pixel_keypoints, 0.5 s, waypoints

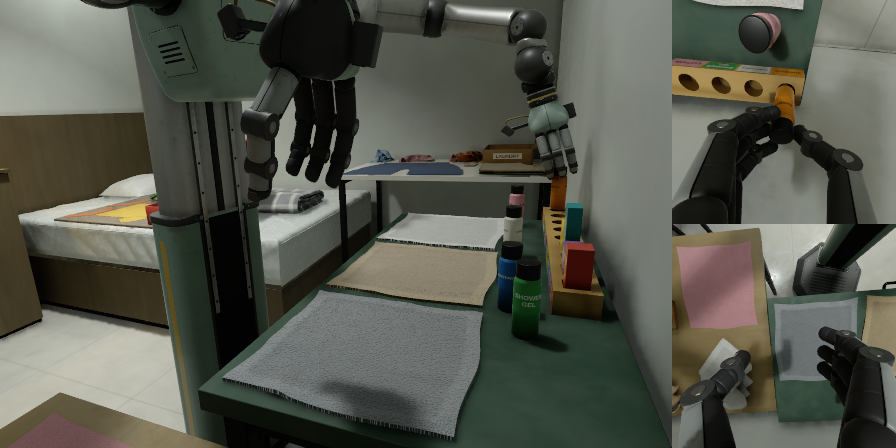R -41 -47 388, -19 92 34, 40 -25 88, 78, tips 0 -49 145, 23 47 147, 0 47 147, -23 47 147. L 495 -121 938, 30 95 9, 41 -22 89, 21, tips 0 18 144, 23 -13 145, 0 -21 147, -23 -13 145. Base. Camera 1121, -5 -97 -25

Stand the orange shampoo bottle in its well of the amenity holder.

R476210499422435494479411504t500499500i500500500m500500500r500500500 L708346503721423496722425510t500494498i500500500m500511496r500500500 B500500500
